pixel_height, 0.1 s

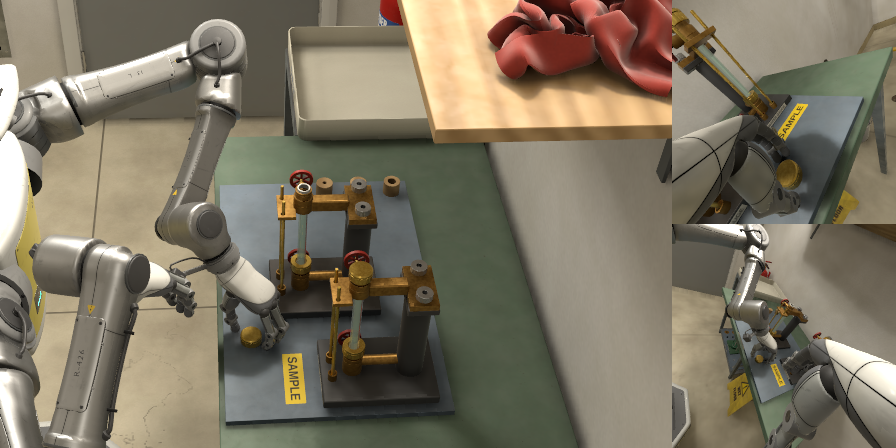R -221 1175 1030, 0 100 0, 70 0 71, 104, tips 9 -10 133, 25 112 135, 7 113 135, -11 113 131. L -77 1442 1247, 0 100 0, -91 0 41, 51, tips 13 -17 134, 26 -85 135, 6 -84 135, -11 -44 71. Base. Camera 1472, 3 68 73, 100 -5 0

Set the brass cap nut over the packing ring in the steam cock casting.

R142321298t500500500i500500500 L250333030500500500496t501496500i500503500m500504500r500501500 B500500500
